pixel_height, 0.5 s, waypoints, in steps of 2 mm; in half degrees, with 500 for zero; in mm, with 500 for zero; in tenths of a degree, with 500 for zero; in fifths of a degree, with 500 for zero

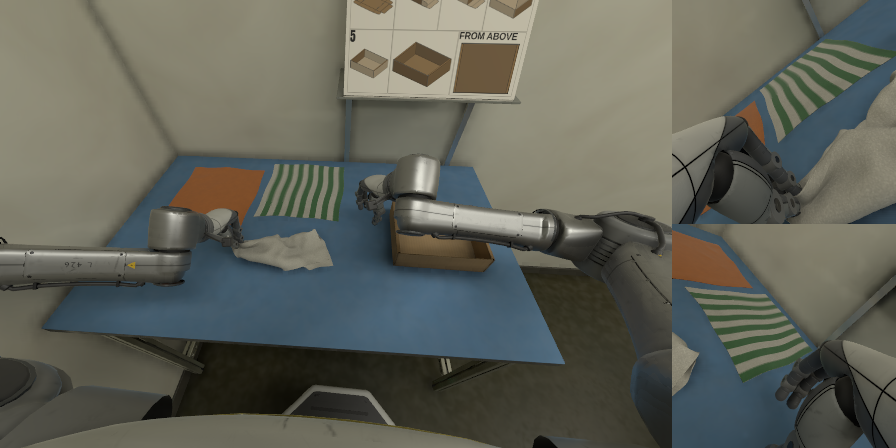R 89 497 455, -1 100 3, -38 -3 92, 45, tips 14 20 134, 24 82 135, 7 82 135, -11 82 131. L -277 561 406, 0 100 4, -8 4 -100, 0, tips 17 -41 134, 26 -53 135, 9 -54 136, -11 -52 132. Base. Head 5 50. Camera 1414, 0 77 64, 100 0 0

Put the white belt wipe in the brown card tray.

R331218450499507500499t500500500i500500500r500500500 L236240426500500500501t505461480i493523488m496513493r500500500 B500500500
